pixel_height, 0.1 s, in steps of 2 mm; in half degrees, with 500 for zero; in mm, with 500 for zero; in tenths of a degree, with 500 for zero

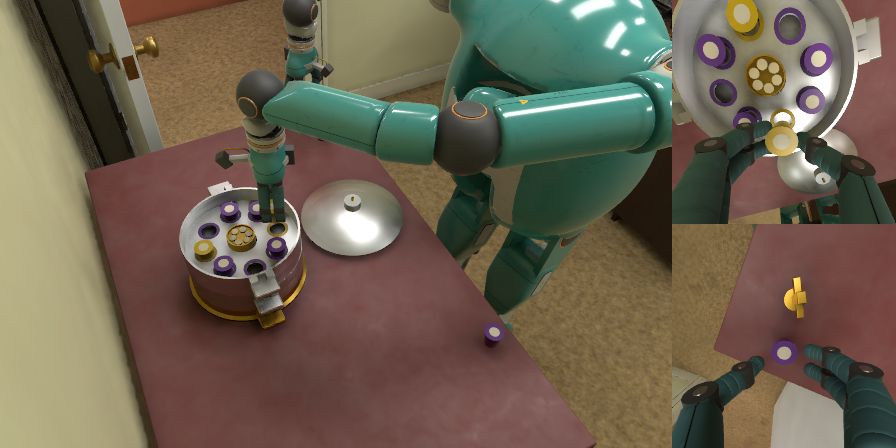R -76 816 1093, 0 100 0, -57 0 -82, 42, tips 0 -30 146, 12 29 147, -12 29 147. L -110 725 675, 0 100 0, -7 0 100, 24, tips 0 20 145, 12 -21 147, -12 -21 146. Base. Camera 1680, 0 75 66, 100 0 0

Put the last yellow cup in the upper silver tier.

R304103430t500500500i500500500m500500500 L274207474498500501485t500496499i500504499m500503499 B500500500
